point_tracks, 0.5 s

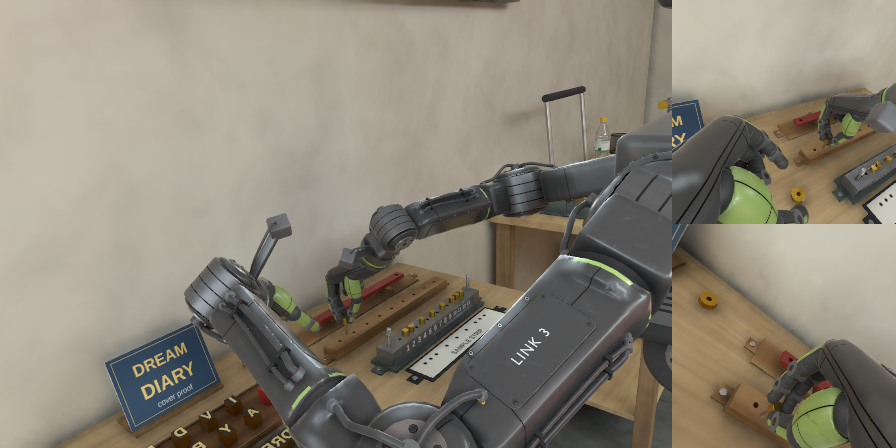R 20 176 982, 5 95 32, -74 -18 65, 2, tips 16 38 124, 24 57 126, 6 53 125, -9 40 60, -21 40 55. L -51 142 770, 65 51 56, 55 20 -81, 24, tips 15 -19 124, 15 -75 125, 6 -43 75, -10 -40 66, -21 -39 60. Base. Camera 538, -8 -95 -29
0: (342.7, 256.8, 0.944)
1: (349.7, 316.0, 0.975)
2: (341.1, 312.5, 0.989)
3: (0.016, 0.038, 0.124)
4: (0.024, 0.057, 0.126)
5: (0.006, 0.053, 0.125)
6: (-0.009, 0.040, 0.060)
7: (-0.021, 0.040, 0.055)
10: (241.8, 282.1, 0.703)
11: (309.0, 322.4, 0.752)
12: (294.6, 312.0, 0.788)
13: (0.015, -0.019, 0.124)
14: (0.015, -0.075, 0.125)
15: (0.006, -0.043, 0.075)
16: (-0.010, -0.040, 0.066)
17: (-0.021, -0.039, 0.060)
base: (0.000, 0.000, 0.000)

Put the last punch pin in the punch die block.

0: (392.9, 253.4, 0.918)
1: (398.1, 314.2, 0.950)
2: (389.5, 311.1, 0.963)
3: (0.016, 0.048, 0.121)
4: (0.022, 0.049, 0.123)
5: (0.006, 0.049, 0.123)
6: (-0.010, 0.041, 0.058)
7: (-0.021, 0.041, 0.052)
10: (242.4, 281.5, 0.703)
11: (309.6, 322.0, 0.752)
12: (295.0, 311.5, 0.789)
